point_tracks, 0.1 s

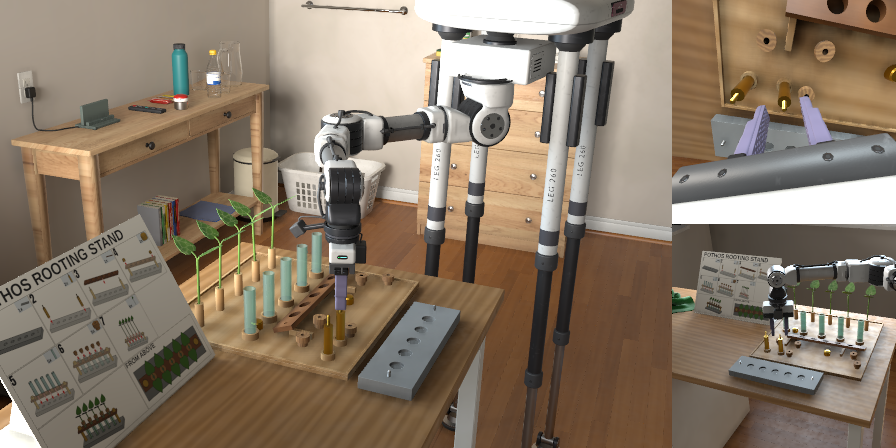R 9 140 1527, -2 94 35, -1 -35 94, 39. Base. Camera 775, 2 -94 -35
0: (341.3, 238.0, 1.485)
1: (339.8, 303.5, 1.499)
2: (339.5, 290.3, 1.554)
base: (0.000, 0.000, 0.000)

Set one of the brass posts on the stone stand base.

0: (340.7, 252.8, 1.497)
1: (339.2, 317.7, 1.511)
2: (338.9, 304.0, 1.566)
